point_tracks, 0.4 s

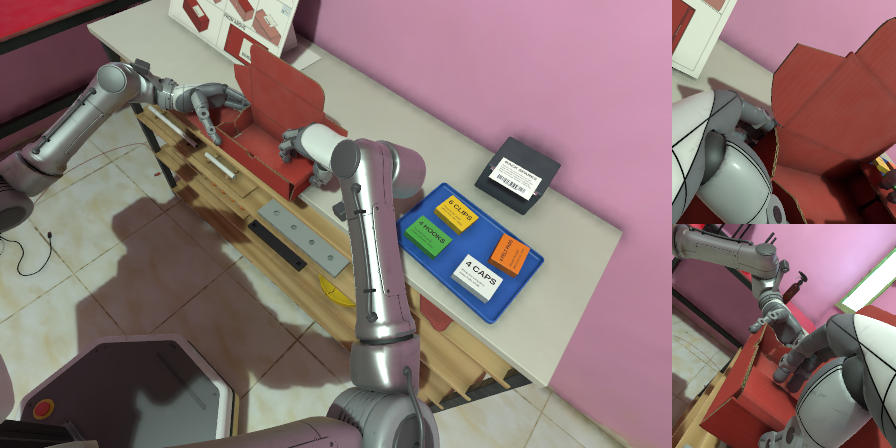R -67 -111 710, -33 17 93, -67 -74 -10, 48, tips 13 17 134, 26 81 135, 7 81 135, -11 44 71. L -209 -214 791, 69 72 -6, -65 58 -49, 101, tips 9 8 133, 25 -109 135, 6 -109 135, -11 -110 131. Base. Camera 1372, 9 -53 -84
0: (317.8, 142.2, 0.599)
1: (311.9, 178.8, 0.713)
2: (288.1, 152.5, 0.707)
3: (0.013, 0.017, 0.134)
4: (0.026, 0.081, 0.135)
5: (0.007, 0.081, 0.135)
6: (-0.011, 0.044, 0.071)
10: (200.5, 84.7, 0.798)
11: (215.1, 136.7, 0.762)
12: (259.0, 111.3, 0.821)
13: (0.009, 0.008, 0.133)
14: (0.025, -0.109, 0.135)
15: (0.006, -0.109, 0.135)
16: (-0.011, -0.110, 0.131)
base: (0.000, 0.000, 0.000)

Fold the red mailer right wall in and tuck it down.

0: (299.4, 133.4, 0.616)
1: (307.0, 178.2, 0.721)
2: (288.9, 162.6, 0.730)
3: (0.014, 0.024, 0.134)
4: (0.026, 0.079, 0.135)
5: (0.007, 0.078, 0.135)
6: (-0.011, 0.044, 0.070)
10: (201.0, 85.1, 0.798)
11: (218.3, 135.6, 0.764)
12: (257.1, 113.1, 0.817)
13: (0.006, -0.012, 0.136)
14: (0.025, -0.101, 0.137)
15: (0.006, -0.105, 0.136)
16: (-0.011, -0.104, 0.132)
